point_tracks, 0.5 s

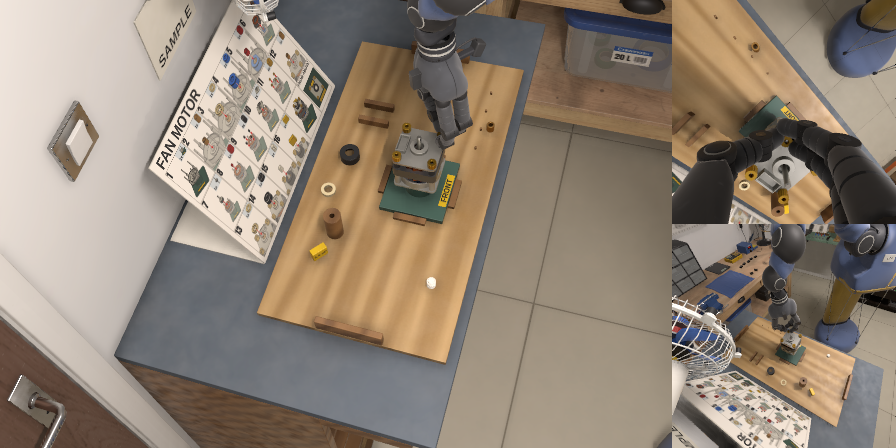R 185 -166 1421, 16 59 79, 41 69 -60, 0, tips 0 -11 175, 15 1 173, -15 17 178. Base. Camera 1330, -10 -49 -87
0: (438.3, 75.7, 1.326)
1: (439.8, 123.1, 1.427)
2: (445.5, 130.2, 1.415)
3: (0.000, -0.011, 0.175)
4: (0.015, 0.001, 0.173)
5: (-0.015, 0.017, 0.178)
base: (0.000, 0.000, 0.000)

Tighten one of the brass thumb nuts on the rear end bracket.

0: (446.6, 76.9, 1.325)
1: (445.0, 124.8, 1.426)
2: (443.9, 133.2, 1.414)
3: (0.000, 0.007, 0.166)
4: (0.015, -0.006, 0.170)
5: (-0.015, -0.001, 0.171)
base: (0.000, 0.000, 0.001)
